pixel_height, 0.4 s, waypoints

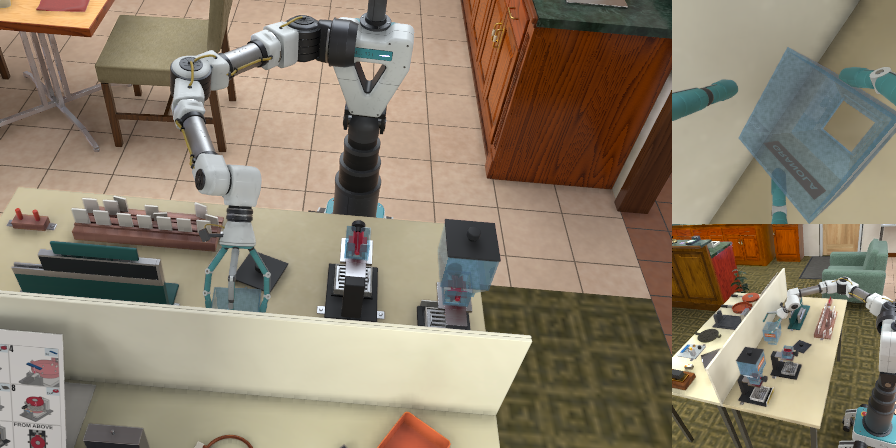R -157 1199 883, -2 72 -69, 1 69 72, 109, tips 0 -53 200, 58 27 200, -59 28 200. Camera 1357, 4 71 70, 100 -6 0

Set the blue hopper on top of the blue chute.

R233309160500500500494t500490499i492506499m510505499
